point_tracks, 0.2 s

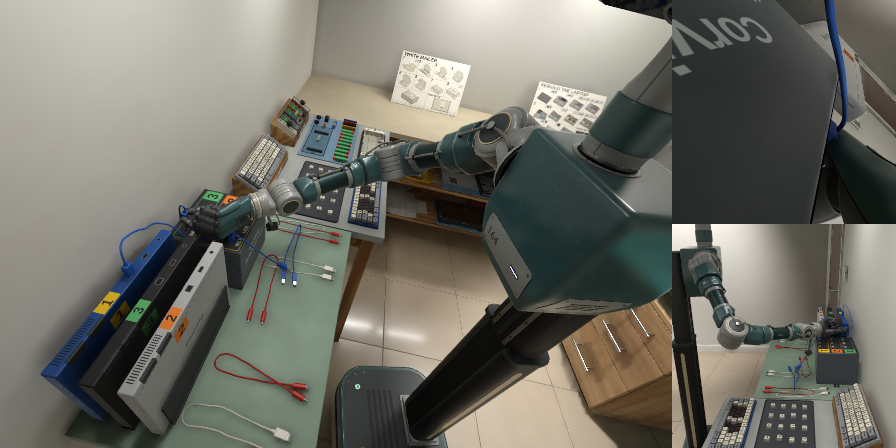R -332 -18 699, -98 -20 -4, -12 74 -66, 3, tips 16 34 124, 16 58 125, 7 45 63, -10 43 56, -22 41 51. Base. Camera 716, 16 -72 -68
0: (240.6, 225.9, 0.705)
1: (189.9, 211.6, 0.707)
2: (185.6, 218.9, 0.692)
3: (0.016, 0.034, 0.124)
4: (0.016, 0.058, 0.125)
5: (0.007, 0.045, 0.063)
6: (-0.010, 0.043, 0.056)
7: (-0.022, 0.041, 0.051)
base: (0.000, 0.000, 0.000)

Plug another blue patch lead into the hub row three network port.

0: (240.0, 220.2, 0.691)
1: (189.1, 209.4, 0.700)
2: (185.2, 215.8, 0.687)
3: (0.017, 0.051, 0.118)
4: (0.019, 0.040, 0.118)
6: (-0.010, 0.044, 0.056)
7: (-0.021, 0.041, 0.051)
